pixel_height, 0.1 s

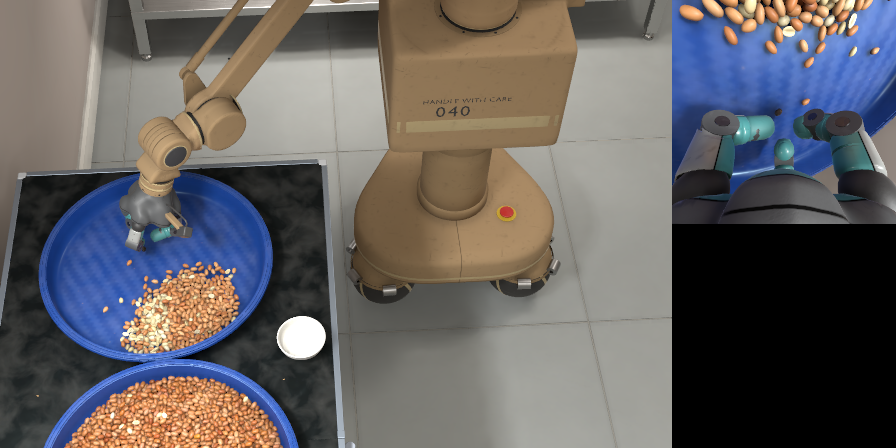R -361 1646 1230, -28 94 -20, -94 -31 -16, 23, tips 0 -22 110, 19 11 110, -19 11 110. Camera 1691, 0 80 61, 100 0 0

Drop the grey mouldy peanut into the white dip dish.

R141240030500500500501t500499500i500500500m500500500
